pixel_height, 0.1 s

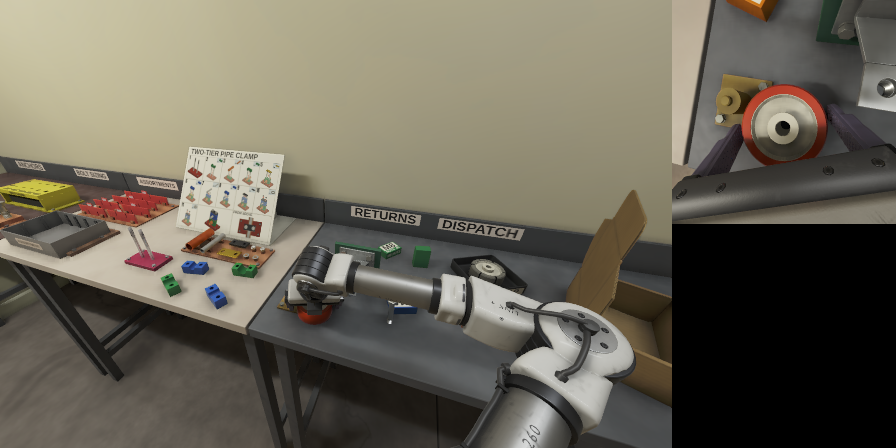R -54 487 444, -7 90 44, 100 4 8, 103. Base. Camera 515, 0 49 87, 100 0 0

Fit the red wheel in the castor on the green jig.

R314305024500500500500
